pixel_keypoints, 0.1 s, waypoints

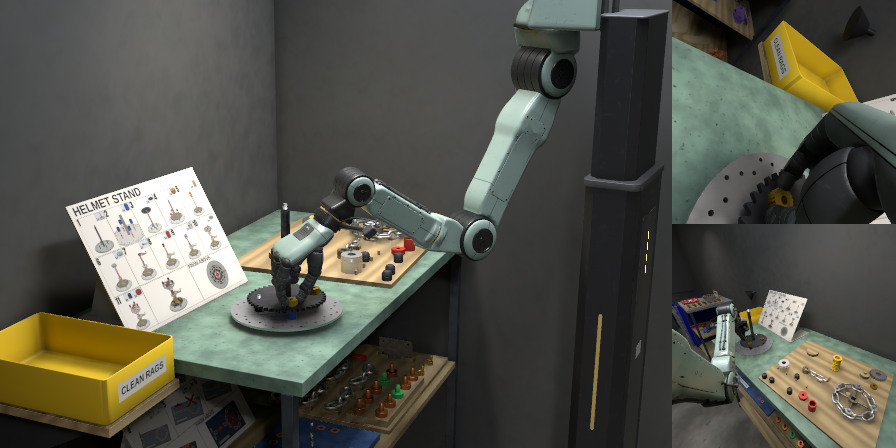R -88 153 2028, -13 91 38, -86 9 -51, 5, tips 18 40 148, 21 76 148, 8 53 83, -13 48 74. Camera 763, 0 -96 -27

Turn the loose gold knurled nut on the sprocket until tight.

R461531499459608499451609502t506539482i506467486m500500496r500501497
